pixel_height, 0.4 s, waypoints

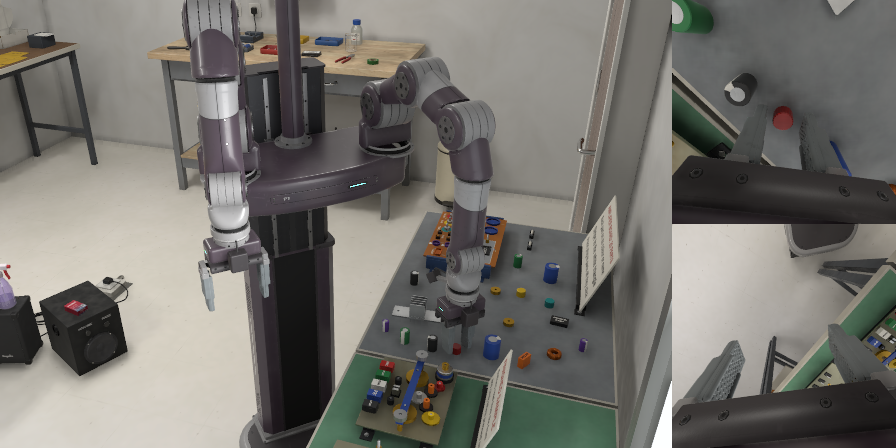R -196 693 1009, 0 100 0, 91 0 40, 94. L 254 914 1134, 0 100 1, 92 0 40, 38. Base. Camera 938, -1 47 88, 100 1 0

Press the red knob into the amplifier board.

L456345016500500500500 B500500500
